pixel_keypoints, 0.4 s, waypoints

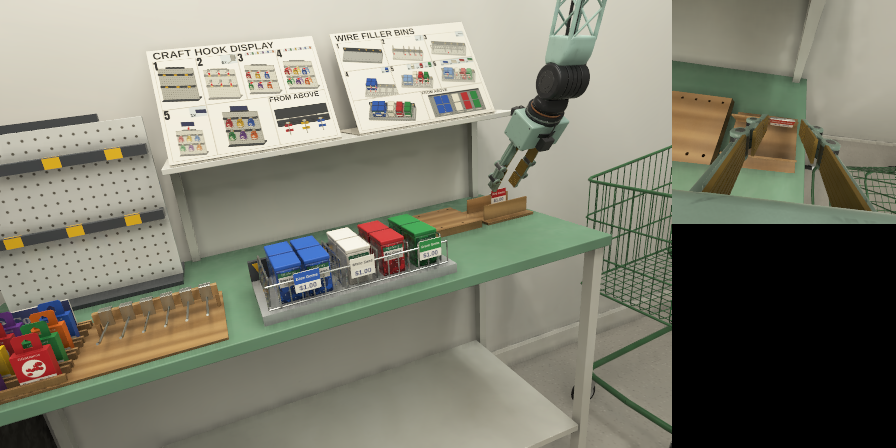R 514 -131 1231, -7 62 78, 94 -21 26, 63. Base. Camera 425, -12 -94 -32

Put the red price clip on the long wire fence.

R681403513 B500500500
